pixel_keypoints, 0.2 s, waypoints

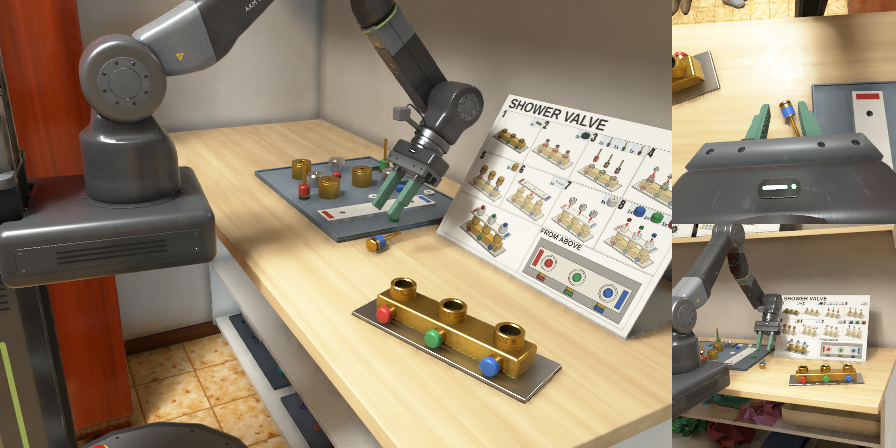R 92 -32 1057, -56 83 1, -50 -35 79, 40. Base. Camera 1258, 2 -92 -38

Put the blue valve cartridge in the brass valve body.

R582398517558485507536471503 B500500500
